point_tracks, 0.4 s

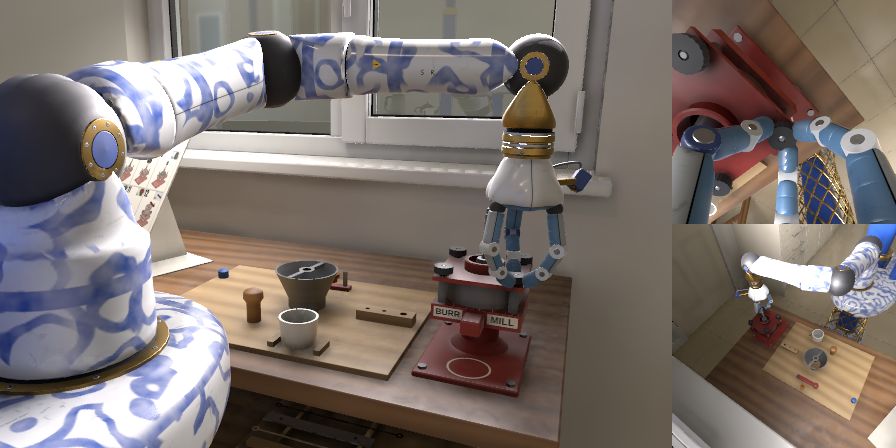R 228 64 700, -1 97 23, -12 22 -97, 18, tips 0 -18 145, 12 10 145, -12 11 145. Camera 352, 0 -97 -23
0: (523.8, 179.0, 0.673)
1: (513.0, 268.9, 0.718)
2: (518.8, 278.1, 0.682)
3: (0.000, -0.018, 0.145)
4: (0.012, 0.010, 0.145)
5: (-0.012, 0.011, 0.145)

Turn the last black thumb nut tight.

0: (523.7, 179.1, 0.673)
1: (514.1, 270.8, 0.711)
2: (517.5, 276.4, 0.689)
3: (0.000, 0.001, 0.135)
4: (-0.008, 0.000, 0.133)
5: (0.004, -0.019, 0.126)
